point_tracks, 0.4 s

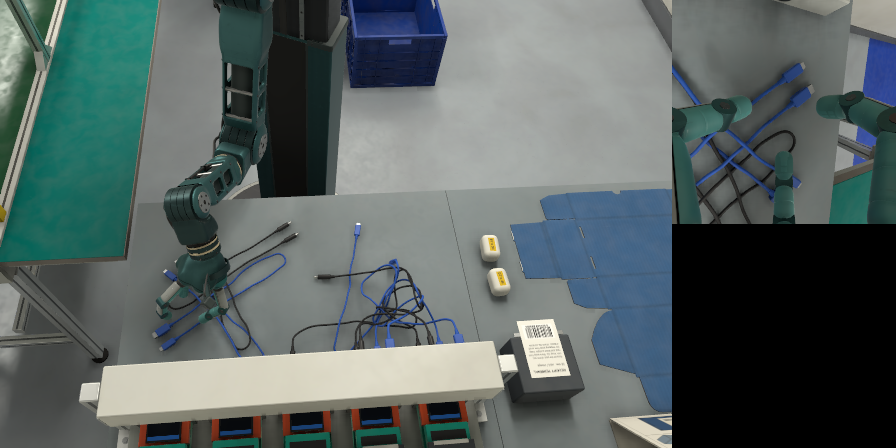R -302 170 1087, -44 74 51, -88 -48 -6, 64, tips 0 -40 148, 35 20 147, -35 20 147. Base. Camera 1086, 4 -52 -85
0: (202.5, 266.0, 1.025)
1: (202.5, 317.7, 1.089)
2: (165.0, 298.1, 1.084)
3: (0.000, -0.040, 0.148)
4: (0.035, 0.020, 0.147)
5: (-0.035, 0.020, 0.147)
base: (0.000, 0.000, 0.000)

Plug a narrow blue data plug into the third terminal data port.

0: (201.5, 279.3, 1.027)
1: (201.8, 329.4, 1.093)
2: (164.6, 309.7, 1.088)
3: (0.000, -0.040, 0.147)
4: (0.035, 0.020, 0.148)
